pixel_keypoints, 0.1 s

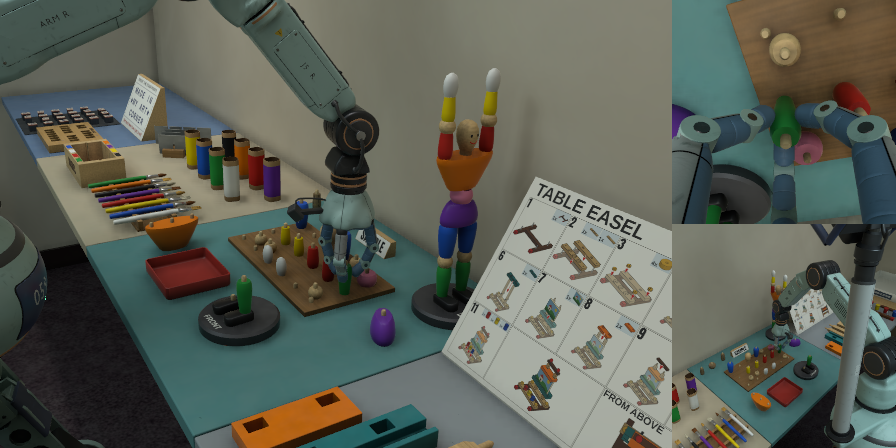R 16 79 1169, -3 92 39, 23 -37 90, 20, tips 0 -17 146, 16 9 146, -16 9 146. Base. Camera 593, 2 -92 -40

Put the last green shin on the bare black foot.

R511471500506571506509563494t500509496i489494495m510494495 B500500500
